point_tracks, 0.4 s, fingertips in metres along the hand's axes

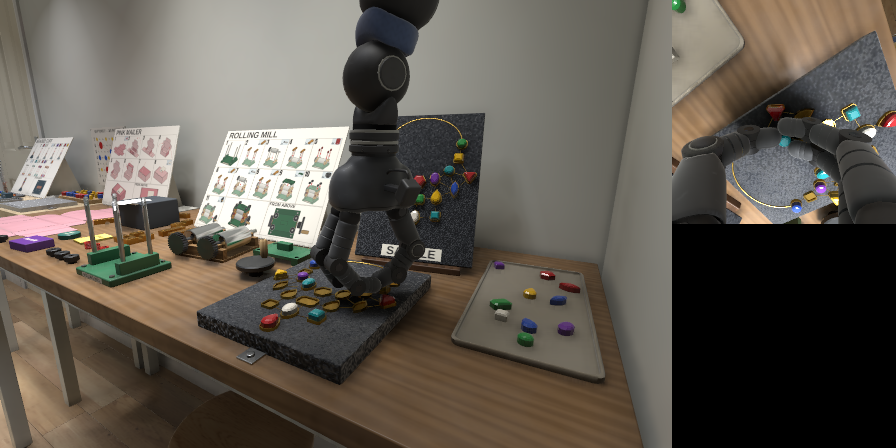R 45 86 472, -1 97 25, -93 9 -35, 1, tips 0 -15 158, 15 2 158, -15 16 162. Base. Camera 228, -1 -97 -23
0: (371.1, 198.9, 0.442)
1: (375.4, 285.6, 0.476)
2: (361.1, 288.0, 0.468)
3 thumb: (0.000, -0.015, 0.158)
4 index: (0.015, 0.002, 0.158)
5 middle: (-0.015, 0.016, 0.162)
base: (0.000, 0.000, 0.000)

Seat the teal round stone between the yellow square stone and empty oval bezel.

0: (370.2, 203.7, 0.443)
1: (374.9, 289.9, 0.477)
2: (361.5, 292.3, 0.470)
3 thumb: (0.000, -0.014, 0.158)
4 index: (0.015, 0.003, 0.158)
5 middle: (-0.015, 0.013, 0.161)
